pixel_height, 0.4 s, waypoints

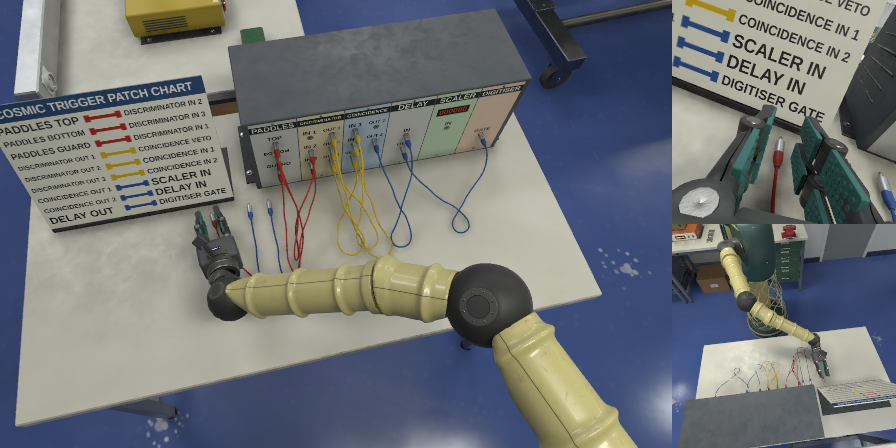R -263 940 458, -34 34 88, 93 0 36, 28. Camera 989, 2 90 44, 100 -2 0

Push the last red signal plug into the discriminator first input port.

R212220028500497500500
